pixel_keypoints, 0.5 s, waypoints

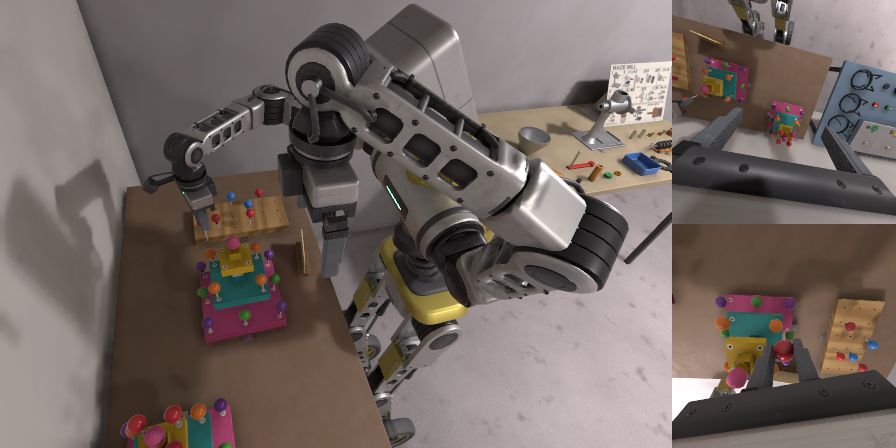R -324 -7 942, -7 68 73, -55 -64 54, 26. L -25 9 490, -9 70 71, 29 70 -65, 110. Base. Camera 962, 9 -70 -71

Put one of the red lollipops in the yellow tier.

R372446393385516404375501399 L485391500 B500500500
